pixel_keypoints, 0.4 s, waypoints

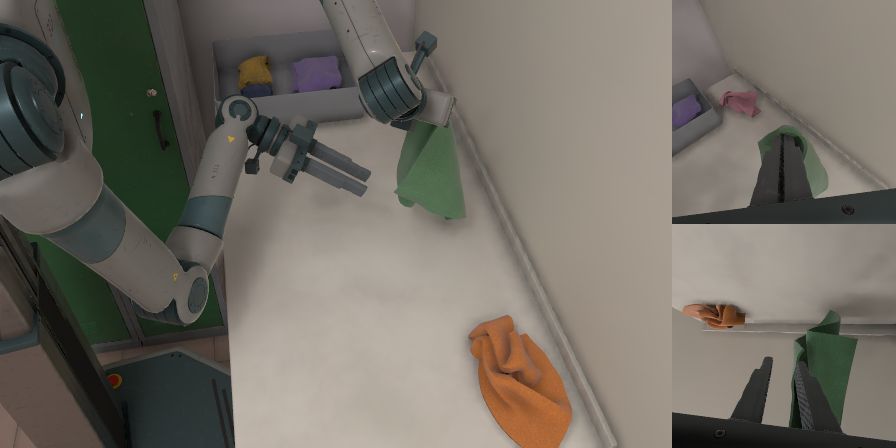R 47 -80 1220, 88 43 18, 21 -72 66, 31. L 164 -199 1129, 35 -7 94, 90 32 -31, 3. Base. Camera 1029, -1 -68 -73

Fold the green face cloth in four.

R468394499521449500526422500 L576318499596331500587327498 B500500500
